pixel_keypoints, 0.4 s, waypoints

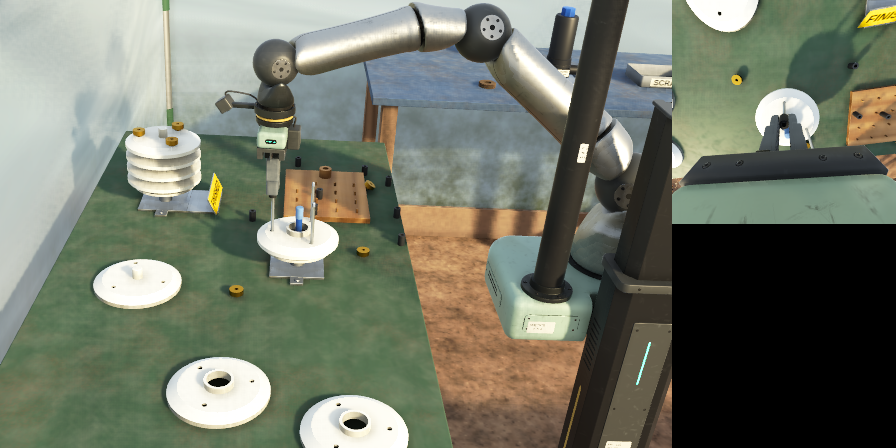R -112 -68 1409, -6 88 47, 3 -47 88, 12. Base. Camera 774, 6 -88 -47

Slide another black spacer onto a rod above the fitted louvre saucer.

R437389518435483521436476513 B500500500
